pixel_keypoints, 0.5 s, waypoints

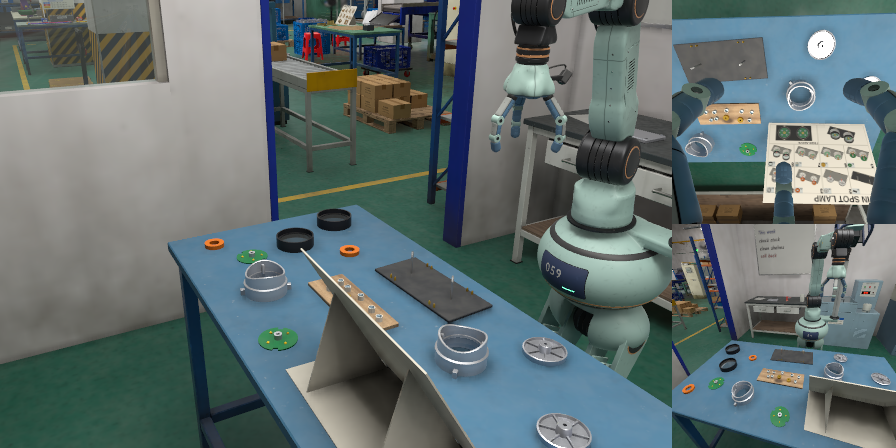R 366 -165 1177, 1 91 41, -6 41 -91, 111, tips 0 -64 147, 55 32 147, -55 31 147. Base. Camera 749, 0 -92 -39

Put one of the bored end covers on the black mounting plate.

R723302382726392379703419393t500503500i498498499m502499499
